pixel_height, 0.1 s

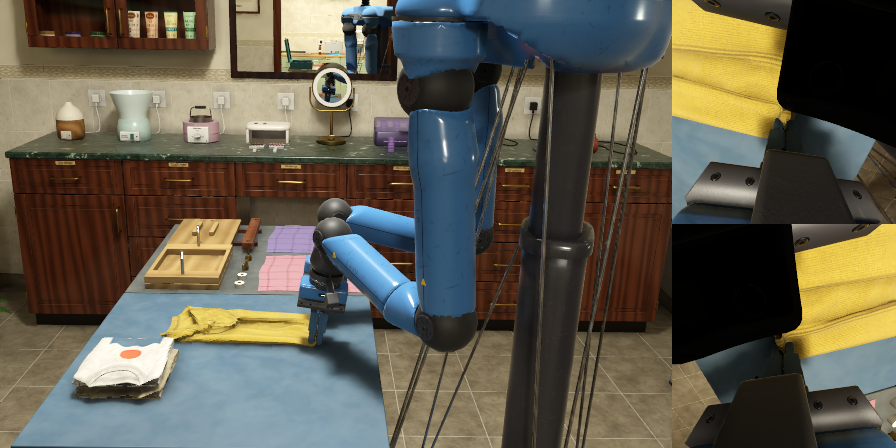R -25 627 1350, -14 99 -7, -99 -13 3, 7. L -30 628 1242, -14 99 7, 99 14 -2, 6. Base. Camera 644, 1 30 95, 100 -2 0

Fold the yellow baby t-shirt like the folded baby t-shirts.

R317313016500500500499 L313335016500500500499 B500500500
